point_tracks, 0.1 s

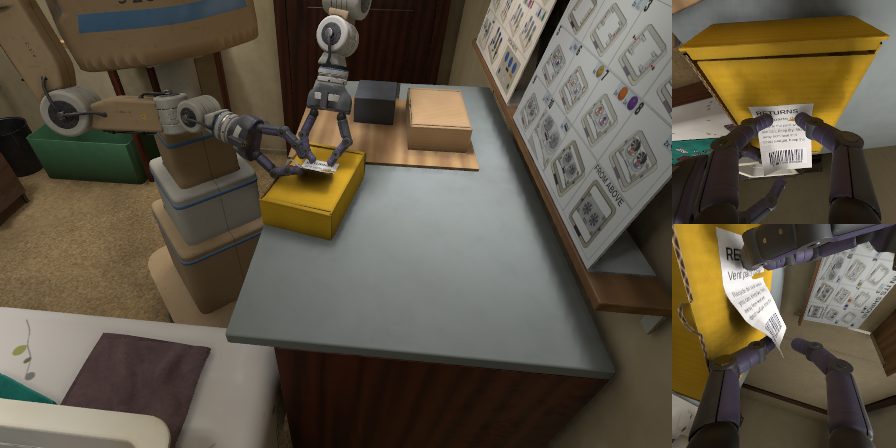R -74 -121 759, 87 45 -21, 25 -76 -60, 17, tips 0 -18 146, 0 16 146. L -30 -139 833, -14 94 30, 94 22 -25, 25, tips 0 21 145, 0 -20 146. Base. Camera 535, 1 -74 -67
0: (245.2, 135.3, 0.784)
1: (294.7, 168.4, 0.770)
2: (298.4, 151.7, 0.748)
3: (0.000, -0.018, 0.146)
4: (0.000, 0.016, 0.146)
10: (328.9, 98.2, 0.797)
11: (331.0, 159.1, 0.828)
12: (311.1, 155.3, 0.839)
13: (0.000, 0.021, 0.145)
14: (0.000, -0.020, 0.146)
base: (0.000, 0.000, 0.000)

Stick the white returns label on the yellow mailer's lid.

0: (245.2, 135.2, 0.783)
1: (294.9, 167.9, 0.768)
2: (298.3, 152.1, 0.747)
3: (0.000, -0.016, 0.146)
10: (329.2, 101.5, 0.803)
11: (332.0, 162.0, 0.834)
12: (310.7, 157.7, 0.846)
13: (0.000, 0.023, 0.146)
14: (0.000, -0.021, 0.148)
